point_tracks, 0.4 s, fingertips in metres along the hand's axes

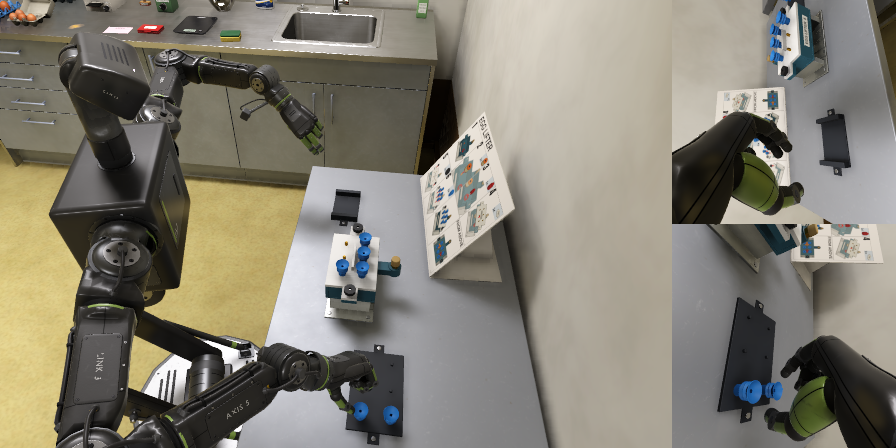R 45 337 868, 38 84 39, 62 -54 57, 26, tips 15 18 124, 15 76 125, 6 44 74, -10 40 66, -22 39 60. L -65 -229 1284, 46 43 77, -47 -62 63, 39, tips 16 -20 124, 23 -73 125, 7 -74 125, -10 -40 66, -21 -39 59. Base. Camera 938, 1 -71 -70
0: (334.8, 351.1, 0.821)
1: (350.9, 404.8, 0.855)
2: (364.9, 386.6, 0.882)
3 thumb: (0.015, 0.018, 0.124)
4 index: (0.015, 0.076, 0.125)
5 middle: (0.006, 0.044, 0.074)
6 ring: (-0.010, 0.040, 0.066)
7 little: (-0.022, 0.039, 0.060)
10: (290.0, 118.2, 1.191)
11: (308.1, 138.7, 1.302)
12: (316.9, 149.0, 1.266)
13 thumb: (0.016, -0.020, 0.124)
14 index: (0.023, -0.073, 0.125)
15 middle: (0.007, -0.074, 0.125)
16 ring: (-0.010, -0.040, 0.066)
17 little: (-0.021, -0.039, 0.059)
base: (0.000, 0.000, 0.000)

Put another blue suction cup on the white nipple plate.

0: (335.2, 355.6, 0.821)
1: (351.4, 409.2, 0.855)
2: (365.3, 390.8, 0.882)
6 ring: (-0.010, 0.040, 0.065)
10: (290.0, 118.1, 1.191)
11: (308.1, 138.7, 1.302)
12: (316.9, 148.9, 1.266)
13 thumb: (0.016, -0.020, 0.125)
15 middle: (0.006, -0.073, 0.125)
